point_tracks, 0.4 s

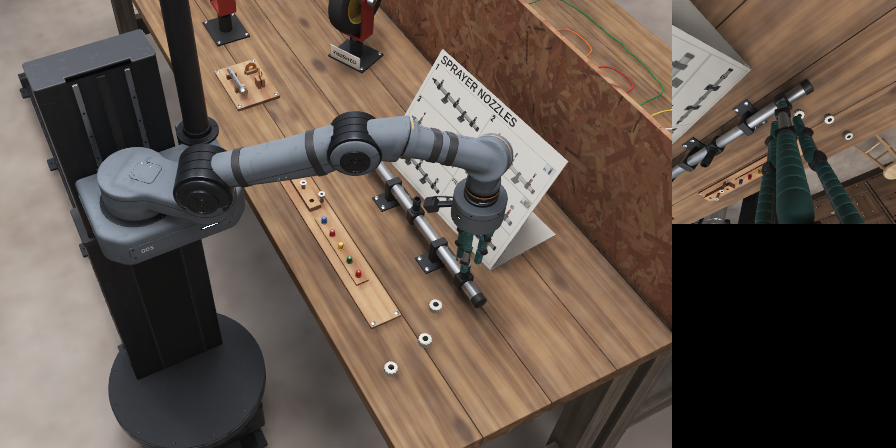R 269 71 1631, 1 63 77, 58 63 -52, 28. Base. Camera 1426, 0 -64 -77
0: (474.6, 220.5, 1.539)
1: (459.3, 250.3, 1.644)
2: (474.9, 265.5, 1.619)
base: (0.000, 0.000, 0.000)

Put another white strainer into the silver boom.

0: (451.4, 201.5, 1.549)
1: (436.9, 232.7, 1.654)
2: (453.0, 246.9, 1.630)
